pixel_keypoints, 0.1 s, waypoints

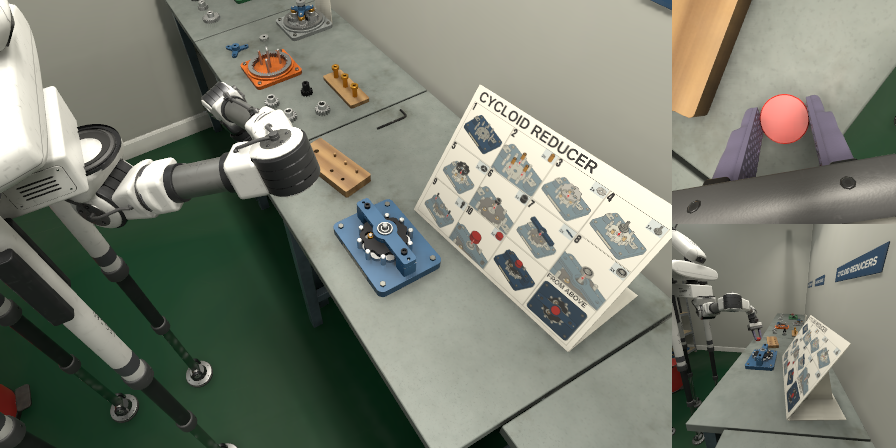R -132 -124 1183, 52 62 59, -25 77 -59, 38. Base. Camera 846, -9 -63 -77

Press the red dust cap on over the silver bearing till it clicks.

R413337442448386443442407447 B500500500
